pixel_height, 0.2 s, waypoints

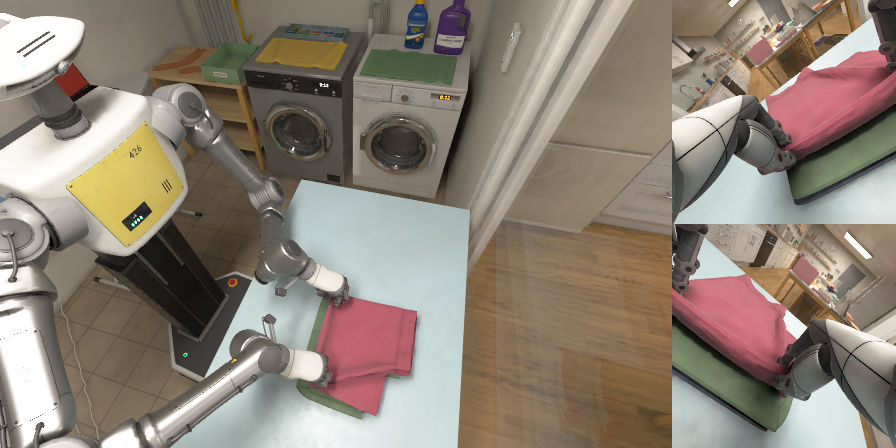R -79 912 207, 14 99 -3, 98 -14 -15, 2, tips 16 35 134, 25 53 135, 2 54 137, -12 51 132. L -33 911 401, 14 99 -4, -96 15 25, 3, tips 16 -34 135, 25 -51 135, 9 -54 137, -11 -53 132. Base. Camera 986, -3 80 61, 100 4 0

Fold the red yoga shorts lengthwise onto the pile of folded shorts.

R315370069500500500498t504537483i494479489m503487493r500500500 L333300070500500500497t505458481i493520490m496513493r500502499 B500500500
